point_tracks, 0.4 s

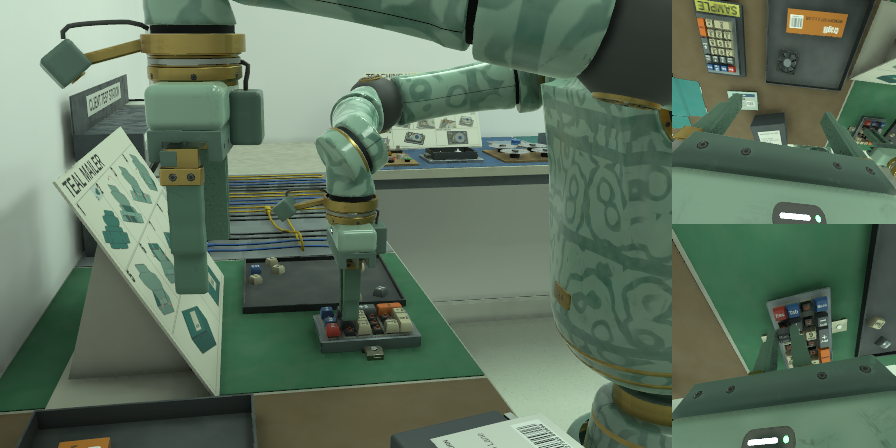R 17 110 907, -1 96 27, -14 -27 95, 18. L -96 17 502, 0 96 27, -3 -27 96, 110. Base. Camera 408, 0 -96 -27
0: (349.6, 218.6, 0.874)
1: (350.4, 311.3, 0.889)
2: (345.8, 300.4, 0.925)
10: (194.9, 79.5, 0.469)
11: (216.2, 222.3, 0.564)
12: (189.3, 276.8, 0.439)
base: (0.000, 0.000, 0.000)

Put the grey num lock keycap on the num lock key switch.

0: (349.0, 226.0, 0.877)
1: (349.4, 317.4, 0.894)
2: (345.6, 307.9, 0.925)
10: (194.9, 79.4, 0.469)
11: (216.3, 222.2, 0.564)
12: (189.4, 276.7, 0.439)
